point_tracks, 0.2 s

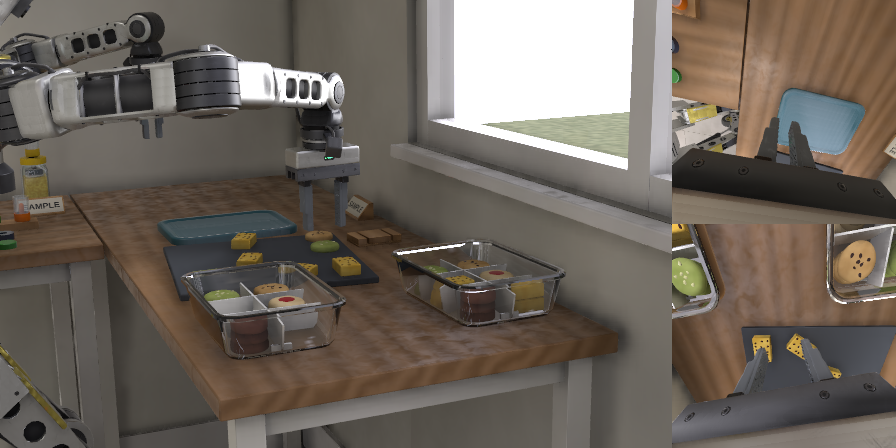R -19 -5 1691, 2 97 23, -90 12 -43, 47. L -373 -186 2119, 3 97 23, 93 -11 35, 15. Base. Camera 1268, -3 -97 -22
0: (321.3, 146.4, 1.664)
1: (341.7, 217.3, 1.705)
2: (304.6, 222.2, 1.677)
10: (147.4, 71.8, 2.091)
11: (160.0, 130.6, 2.125)
12: (142.8, 131.9, 2.113)
base: (0.000, 0.000, 0.000)

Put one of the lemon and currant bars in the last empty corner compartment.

0: (330.5, 147.3, 1.690)
1: (352.1, 217.4, 1.728)
2: (313.7, 221.6, 1.708)
10: (147.3, 71.8, 2.091)
11: (160.0, 130.6, 2.125)
12: (142.8, 132.0, 2.113)
